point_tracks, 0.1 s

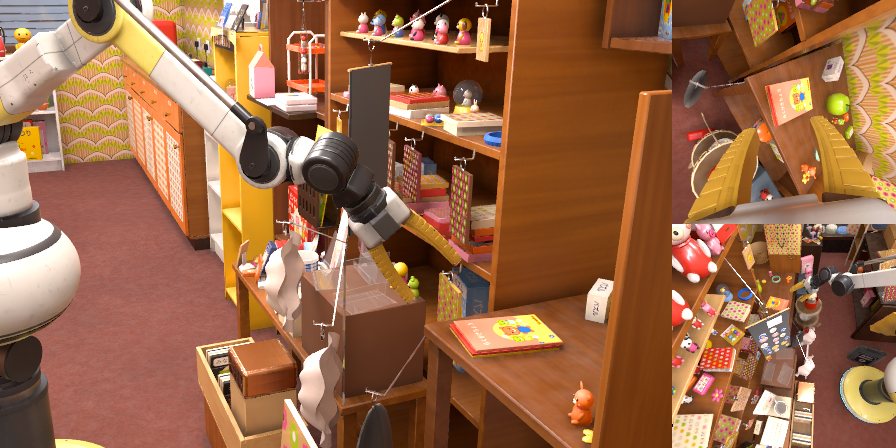R 156 88 1155, 63 69 36, 75 -66 -6, 76. Camera 1295, 0 -95 -31
0: (386.4, 226.3, 1.112)
1: (408.6, 296.1, 1.158)
2: (453.4, 257.9, 1.152)

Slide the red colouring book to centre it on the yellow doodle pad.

done
